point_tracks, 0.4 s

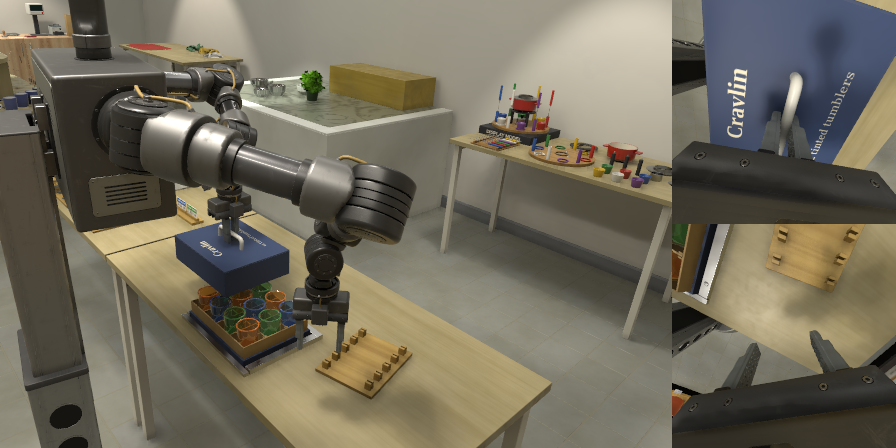R -34 250 1112, -5 91 41, 100 7 -3, 70. L -292 37 1477, -5 91 42, 74 -25 62, 11. Base. Camera 1654, 4 -91 -41
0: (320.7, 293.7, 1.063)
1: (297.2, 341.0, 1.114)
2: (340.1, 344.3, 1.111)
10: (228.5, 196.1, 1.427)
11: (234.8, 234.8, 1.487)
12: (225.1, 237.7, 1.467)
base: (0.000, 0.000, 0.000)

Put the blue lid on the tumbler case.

0: (320.6, 293.6, 1.063)
1: (297.1, 340.9, 1.114)
2: (339.9, 344.2, 1.111)
10: (239.7, 211.1, 1.338)
11: (244.4, 252.3, 1.393)
12: (237.8, 254.4, 1.381)
